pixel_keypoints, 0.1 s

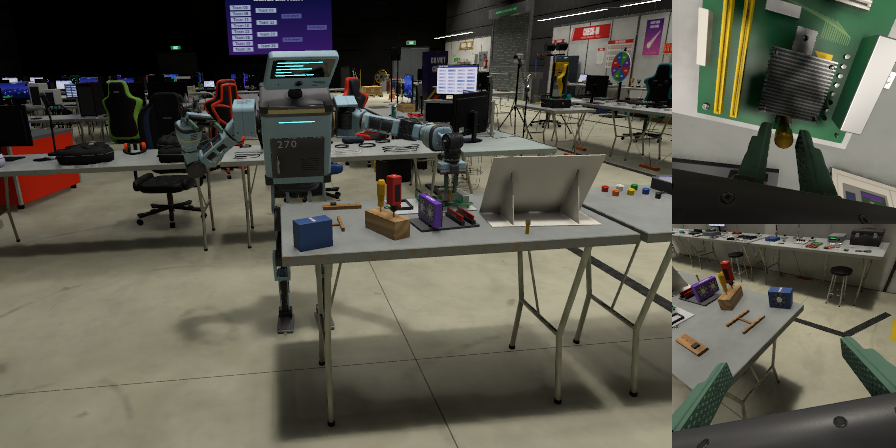R -552 -411 2175, 60 55 -58, -72 5 -69, 110. L 491 -147 2147, 3 95 31, 99 -7 11, 25. Base. Camera 611, -2 -95 -30

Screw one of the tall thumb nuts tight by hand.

L614406500615447499611448501 B500500500
